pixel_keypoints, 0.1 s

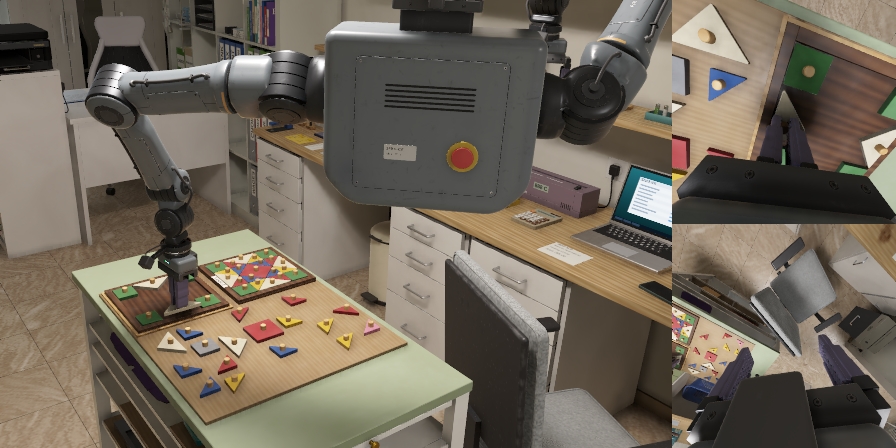R 452 -293 1590, -2 92 39, 99 9 -15, 94. L -368 179 1660, -3 92 39, -68 -30 66, 11. Base. Camera 866, 2 -92 -39

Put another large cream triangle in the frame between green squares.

L341545501341611499346617503 B500500500
